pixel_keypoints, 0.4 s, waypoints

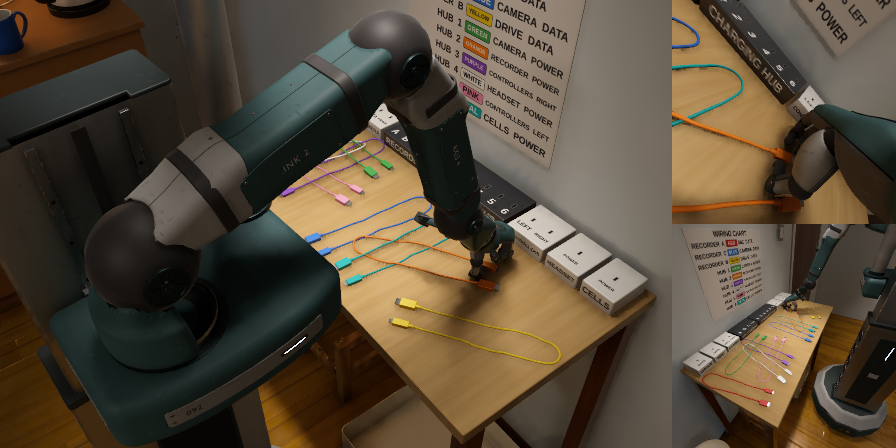R 283 81 1213, 8 75 66, 76 -47 44, 16, tips 17 25 106, 17 69 107, 6 43 75. Base. Camera 897, -5 -73 -68

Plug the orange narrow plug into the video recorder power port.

R655493502645572503656560500t501505500i501496500m500500500 B500500500
